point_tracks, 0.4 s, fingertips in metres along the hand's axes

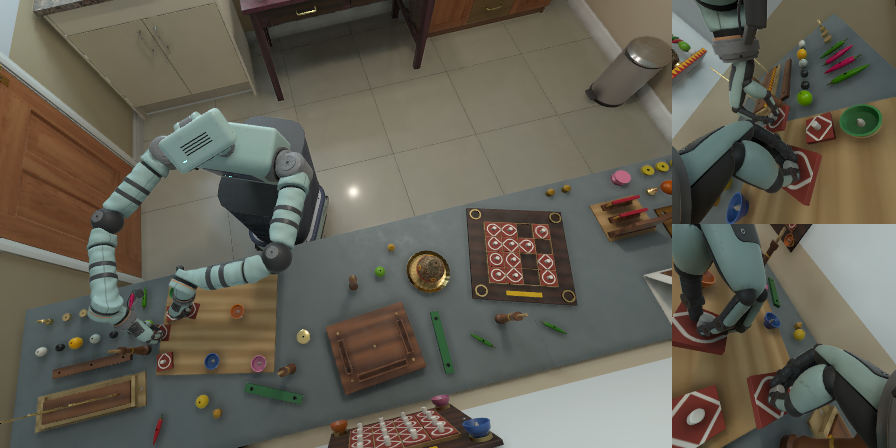R -603 370 1080, 7 35 94, 62 72 -31, 5, tips 13 29 104, 20 45 105, 5 48 105. L -516 297 1101, 7 35 94, 69 -70 21, 5, tips 13 -29 104, 21 -46 105, 5 -47 105. Base. Camera 1182, -7 -35 -94
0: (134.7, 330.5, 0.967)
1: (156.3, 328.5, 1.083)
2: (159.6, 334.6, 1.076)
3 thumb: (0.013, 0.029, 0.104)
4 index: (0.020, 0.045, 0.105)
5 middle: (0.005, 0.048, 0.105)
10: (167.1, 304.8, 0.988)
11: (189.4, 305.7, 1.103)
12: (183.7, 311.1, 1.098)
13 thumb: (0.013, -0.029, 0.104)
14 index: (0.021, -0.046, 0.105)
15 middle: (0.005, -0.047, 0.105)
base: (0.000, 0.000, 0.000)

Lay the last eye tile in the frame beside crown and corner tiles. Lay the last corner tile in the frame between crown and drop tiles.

0: (135.2, 311.6, 0.940)
1: (158.3, 312.0, 1.055)
2: (159.5, 317.7, 1.048)
3 thumb: (0.014, 0.037, 0.102)
4 index: (0.019, 0.041, 0.104)
5 middle: (0.005, 0.042, 0.103)
10: (174.1, 306.0, 0.931)
11: (196.6, 308.1, 1.044)
12: (191.2, 311.6, 1.041)
13 thumb: (0.014, -0.037, 0.101)
14 index: (0.019, -0.041, 0.103)
15 middle: (0.005, -0.044, 0.103)
